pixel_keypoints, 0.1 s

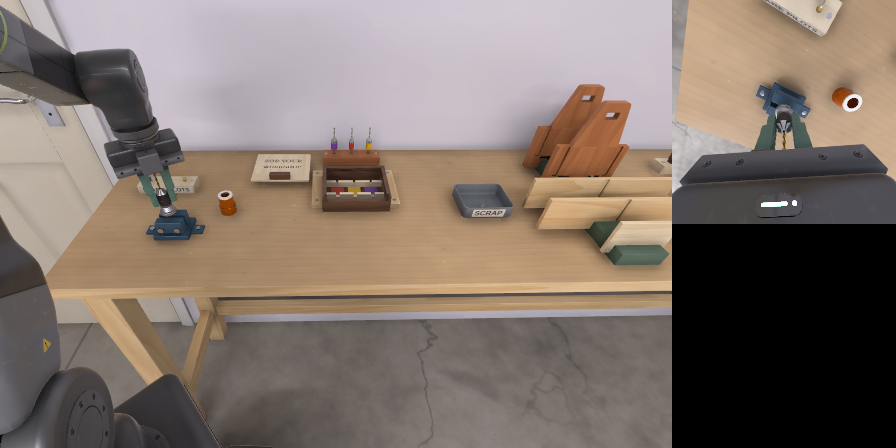R -332 -52 674, -1 75 67, 84 -35 41, 21. Base. Camera 1362, 1 -75 -67

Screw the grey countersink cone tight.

R305374501313463500341453501 B500500500
